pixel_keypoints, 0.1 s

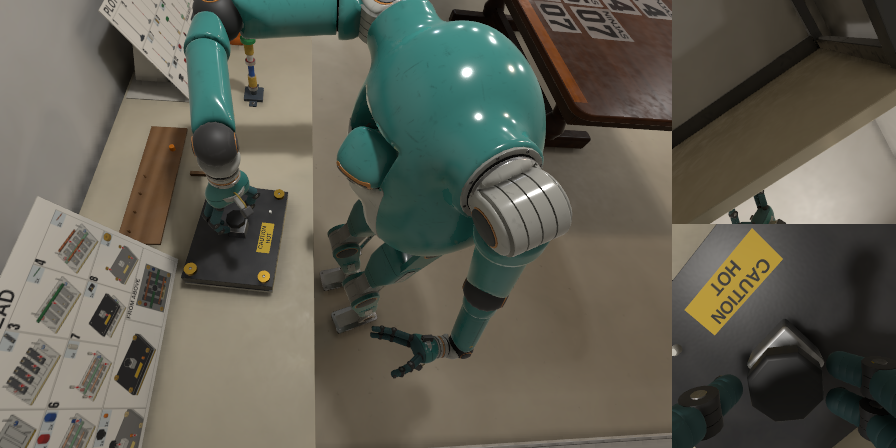R -226 -16 760, -12 49 86, -73 55 -41, 47, tips 0 -32 145, 12 32 147, -12 32 147. L 133 341 906, -96 -3 -28, 24 42 -88, 126, tips 0 75 145, 12 -74 147, -12 -74 147. Base. Camera 1544, 12 -49 -86

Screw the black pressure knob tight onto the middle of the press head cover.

R391441500407469506390507494i500500500m500500500 B500500500
